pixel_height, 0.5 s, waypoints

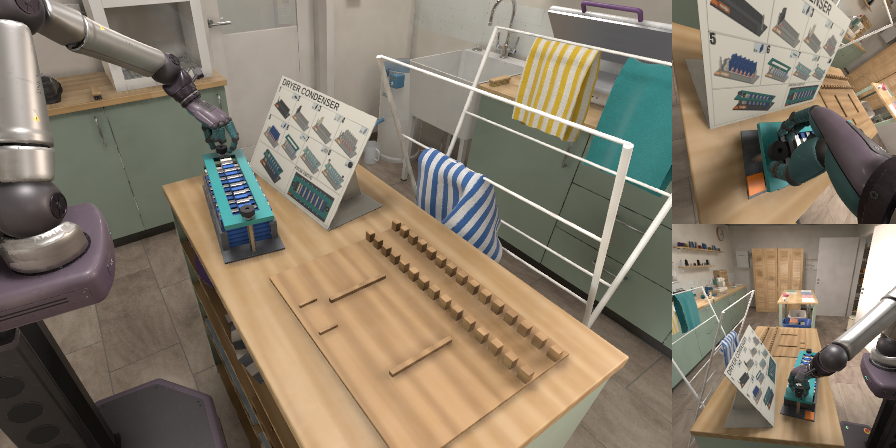R -319 509 1062, 0 100 0, 96 0 -26, 39, tips 15 20 124, 24 74 125, 6 74 125, -10 41 66, -21 39 59. Base. Camera 639, 0 59 81, 100 0 0

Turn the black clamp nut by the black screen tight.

R220145130500495500491t500505500i499495500m500495500r500500500l500500500 B500500500
